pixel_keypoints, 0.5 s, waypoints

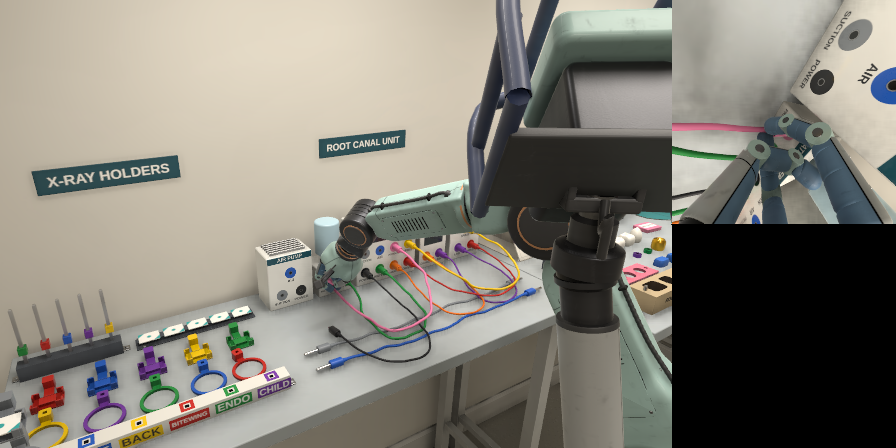R -14 138 1058, -27 56 79, -38 -81 44, 29, tips 0 28 101, 7 -18 137, -10 -18 138. Base. Camera 553, -2 -93 -36

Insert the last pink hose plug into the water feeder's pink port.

R503551506494594512488576505t500500499i495510503m506511504 B499499500
